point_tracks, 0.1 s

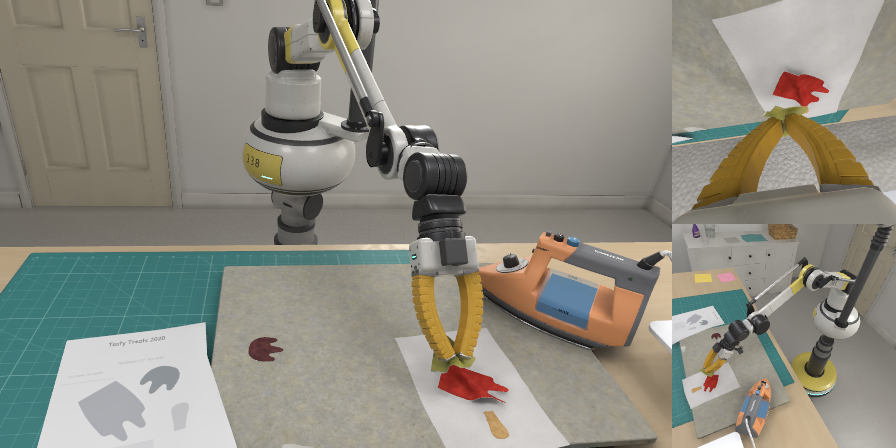R 164 186 707, 7 98 -17, 98 -4 20, 4. Camera 1473, 6 -87 -48
0: (443.9, 270.3, 0.728)
1: (445.1, 357.3, 0.705)
2: (461.4, 355.7, 0.709)

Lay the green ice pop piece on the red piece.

0: (450.7, 274.7, 0.730)
1: (459.0, 361.5, 0.708)
2: (475.3, 357.9, 0.716)
